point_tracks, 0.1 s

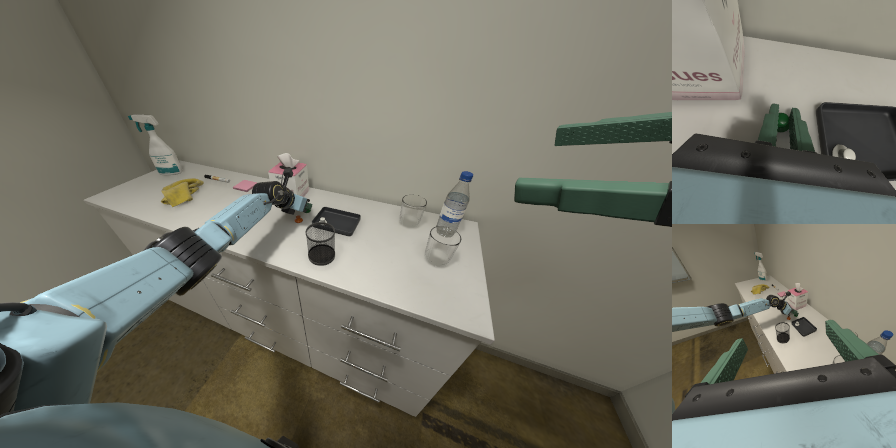R 207 -61 211, -61 -20 76, 71 -56 43, 110. L -111 -71 840, 41 8 91, 85 32 -41, 16. Camera 494, 0 -79 -62
0: (859.6, 155.2, 0.120)
1: (530.7, 193.3, 0.184)
2: (572.2, 132.0, 0.239)
10: (286.1, 198.1, 0.731)
11: (309.4, 205.5, 0.833)
12: (301.7, 202.7, 0.847)

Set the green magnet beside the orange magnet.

0: (860.2, 155.2, 0.120)
1: (530.9, 193.3, 0.183)
2: (572.4, 132.0, 0.239)
10: (286.3, 199.1, 0.733)
11: (309.2, 206.2, 0.835)
12: (302.0, 203.6, 0.849)
